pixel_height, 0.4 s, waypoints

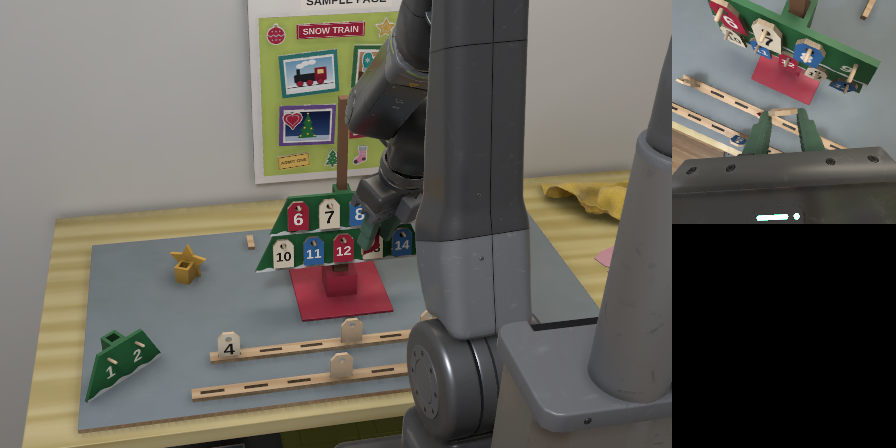R 67 663 1034, -23 94 26, 76 1 65, 30. Base. Camera 838, 1 53 85, 100 -1 0

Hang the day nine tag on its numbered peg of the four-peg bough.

R396214186500552499491
